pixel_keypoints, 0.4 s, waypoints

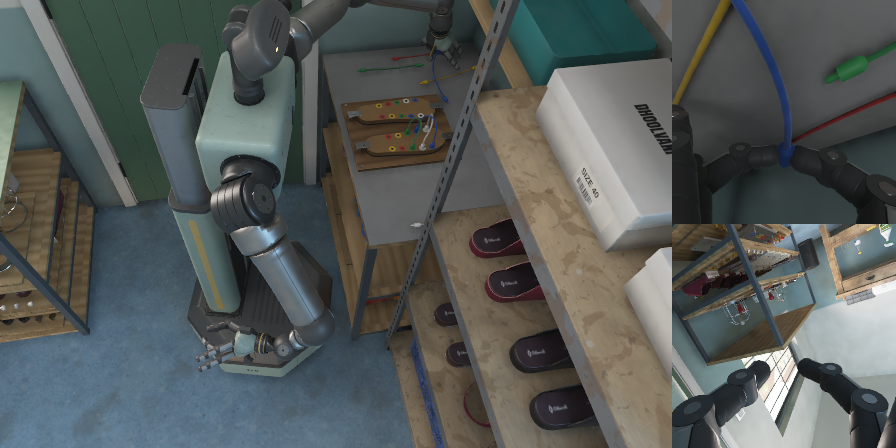R -375 329 1580, -98 -13 12, -17 62 -76, 22, tips 0 -21 145, 23 103 129, 0 19 147, -23 103 129. L 368 -617 1914, 15 15 98, -87 -45 20, 6, tips 0 14 129, 23 -85 142, 0 -10 131, -23 -78 145. Base. Camera 2089, 4 -54 -84

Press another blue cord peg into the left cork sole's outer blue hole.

R412673500376655500371672500t500500500i500500500m500500500r500500500 L599214473599239472602244473t500476480i500496497m500536464r500501500 B500500500
